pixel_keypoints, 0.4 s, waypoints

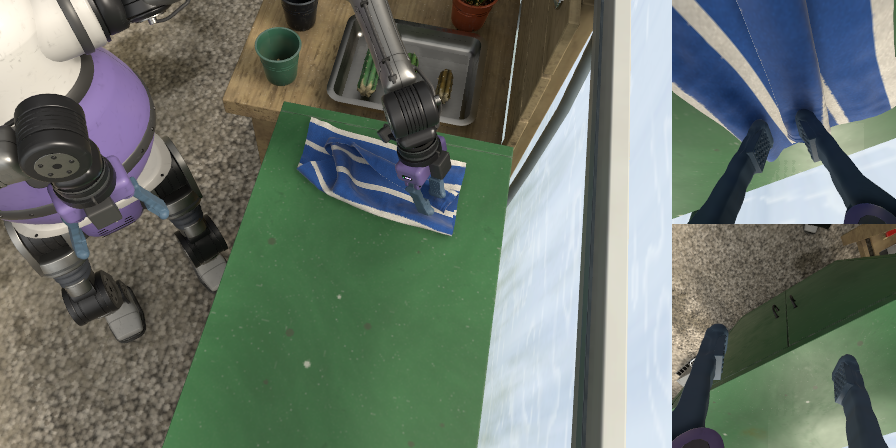R -294 4 770, -1 44 90, 85 -46 24, 100. L 165 -45 984, 27 58 76, 56 -74 37, 25. Camera 1886, 1 -44 -90

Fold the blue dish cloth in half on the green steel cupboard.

R252437500 L582393505599449505587476504
